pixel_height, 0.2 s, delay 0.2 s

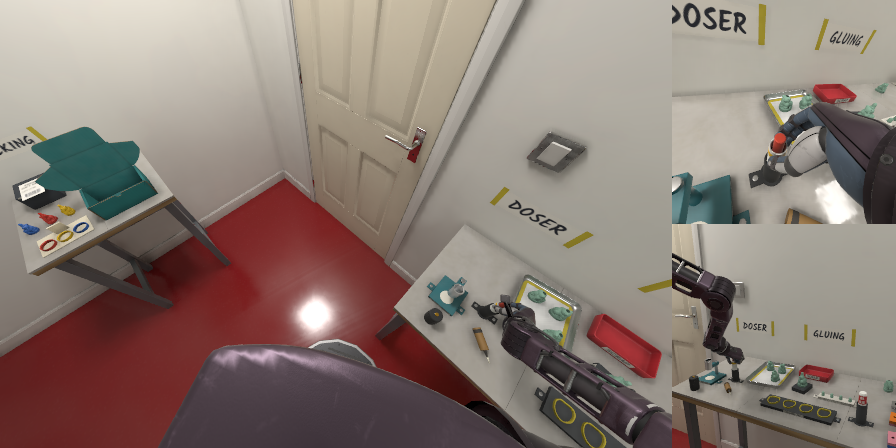R 489 687 157, -3 87 50, 100 0 6, 20, tips 13 21 105, 20 54 106, 5 54 105, -8 34 55, -18 33 50. Base. Camera 786, 0 84 55, 100 0 0

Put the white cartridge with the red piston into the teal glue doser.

R518299171500501500482t501517496i499493498m500495498r500500497l501500497 B500500500
